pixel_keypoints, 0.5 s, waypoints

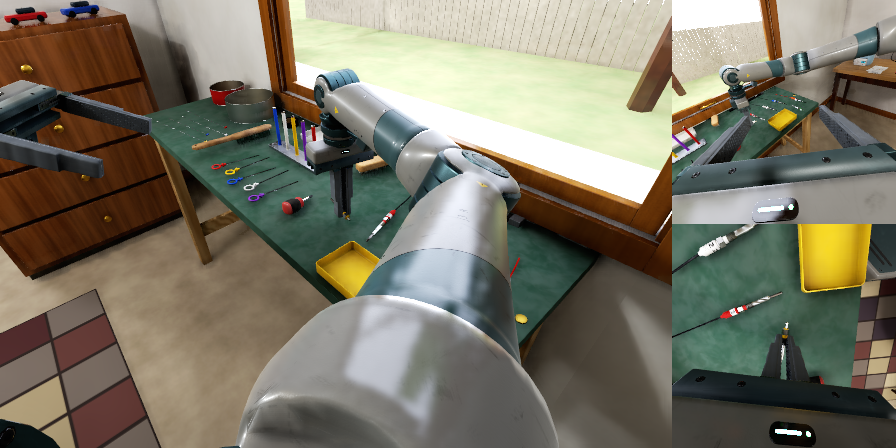R 14 -33 813, 4 79 61, -90 29 -31, 8. L -302 -113 510, 96 24 15, -3 60 -80, 128. Camera 516, -5 -79 -62

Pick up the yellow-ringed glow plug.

R502404499505472502504480494 L192342500254416500308349500
